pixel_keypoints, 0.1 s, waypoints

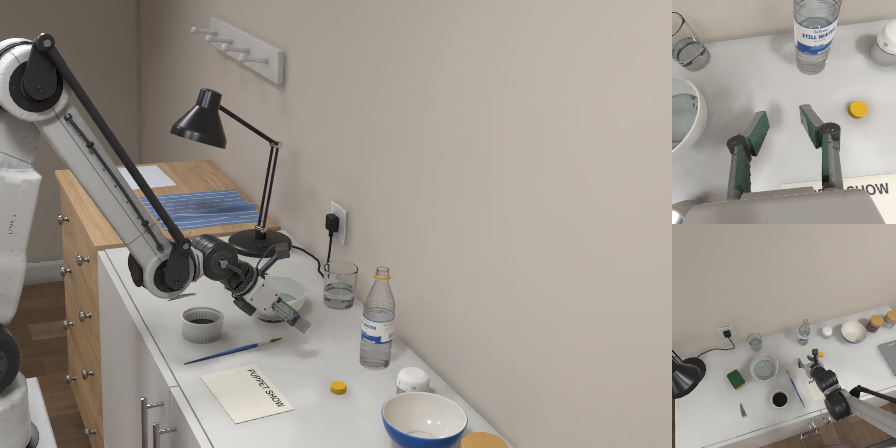R -77 193 1803, 61 53 59, 49 34 -80, 41. Camera 925, 6 -93 -36

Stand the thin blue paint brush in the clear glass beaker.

R383591510406643505416658511
